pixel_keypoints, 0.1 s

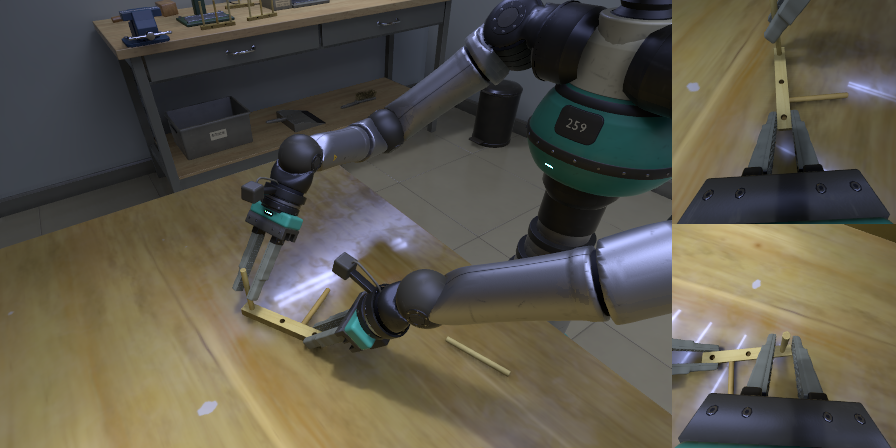R -144 103 667, -38 92 6, -79 -36 50, 23. L -30 174 649, -60 38 71, 46 -56 69, 19. Camera 551, -3 -79 -61

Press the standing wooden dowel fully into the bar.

R438492500421604497401584501 L529640500483658490476672510
